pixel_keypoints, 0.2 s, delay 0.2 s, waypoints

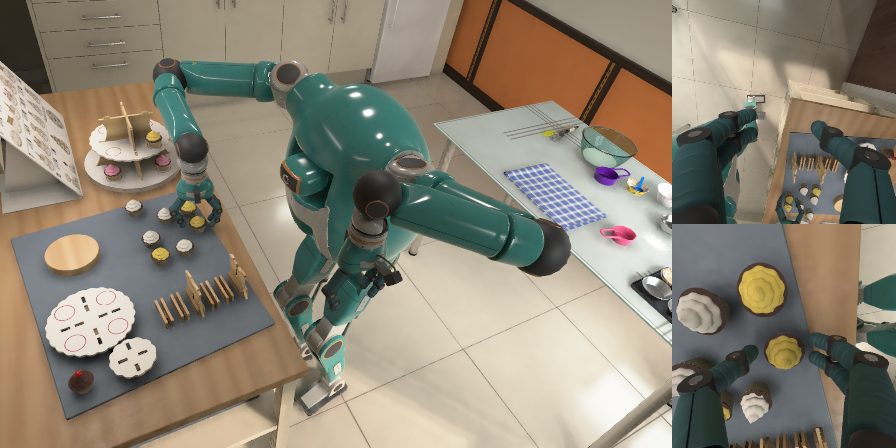R -366 -8 1312, -14 72 68, 93 -14 33, 55, tips 0 -37 145, 12 35 146, -12 35 146. L 29 126 885, -13 72 68, -80 33 -51, 60, tips 0 39 145, 12 -38 146, -12 -37 146. Base. Camera 981, 13 -72 -69

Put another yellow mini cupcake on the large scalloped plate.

R359442500353496504370492496t500511500i500490500m500489500 L526535501495619499533591502t500500500i500499500m500500500 B500500500
